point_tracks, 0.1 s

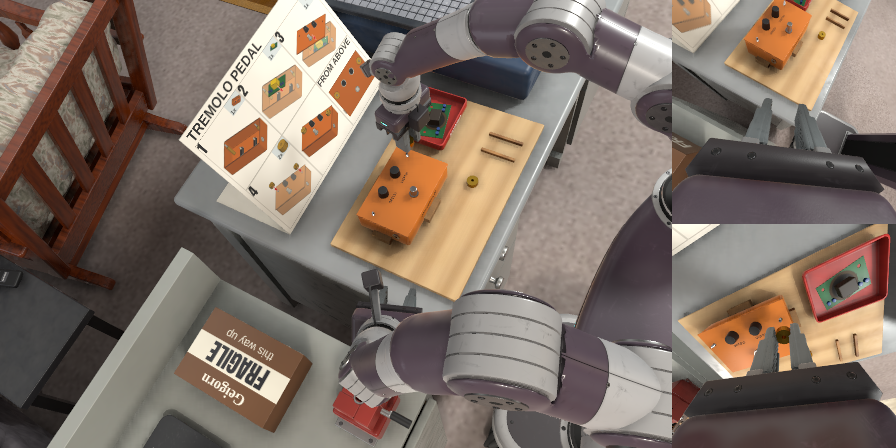R 135 -159 1127, 20 43 88, 65 -73 21, 20. L 98 118 952, 25 -31 92, 97 7 -24, 34. Base. Camera 1827, -19 -43 -88
0: (400.6, 99.3, 1.021)
1: (400.3, 145.6, 1.123)
2: (413.6, 130.9, 1.131)
10: (383.5, 333.1, 0.842)
11: (413.6, 298.8, 0.946)
12: (379.8, 295.4, 0.959)
base: (0.000, 0.000, 0.000)

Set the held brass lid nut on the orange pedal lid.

0: (397.7, 101.4, 1.023)
1: (400.7, 144.0, 1.127)
2: (407.2, 136.5, 1.131)
10: (380.8, 352.6, 0.826)
11: (412.2, 316.3, 0.930)
12: (377.9, 312.5, 0.943)
